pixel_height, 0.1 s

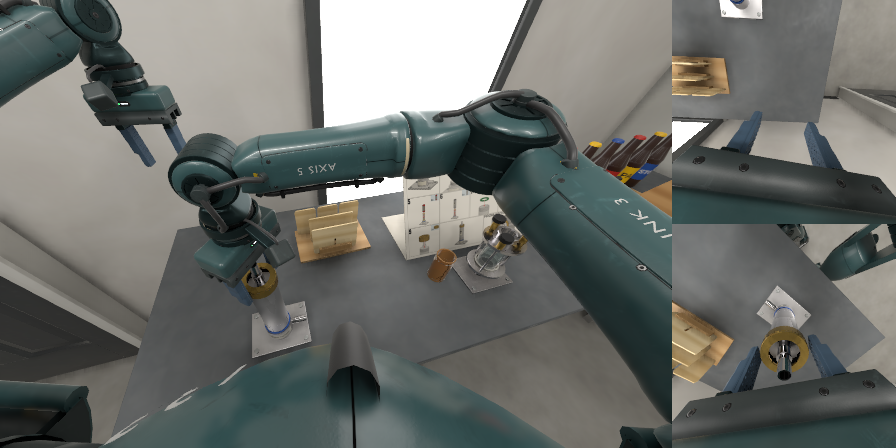R -130 335 206, 0 100 0, -39 0 -92, 66. L -335 220 407, 0 100 0, -100 0 -8, 60. Base. Head 3 45. Camera 549, 0 70 71, 100 0 0

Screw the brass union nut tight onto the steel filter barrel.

R258278214500468499500 L166157329 B500500500
